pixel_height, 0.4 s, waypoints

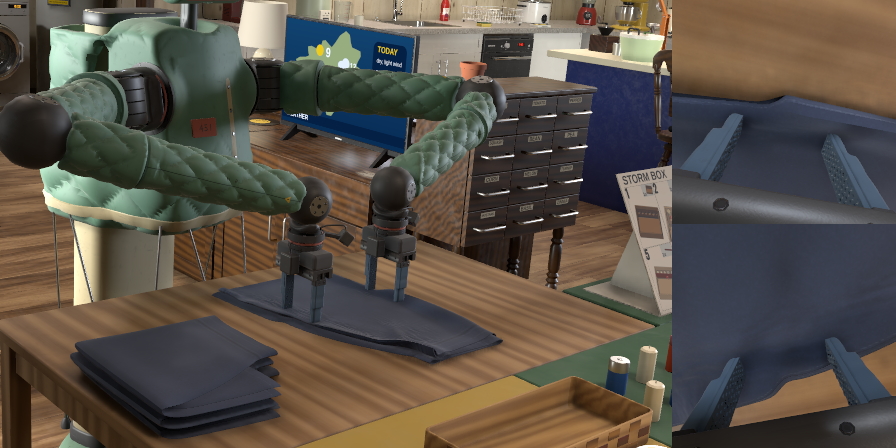R -19 669 1810, 0 100 0, 66 0 -76, 72. L 144 670 1953, 1 100 0, 66 0 -75, 72. Base. Camera 694, 2 27 96, 100 -7 0

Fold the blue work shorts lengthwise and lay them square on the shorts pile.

R300310019 L383291019500500500500 B500500500
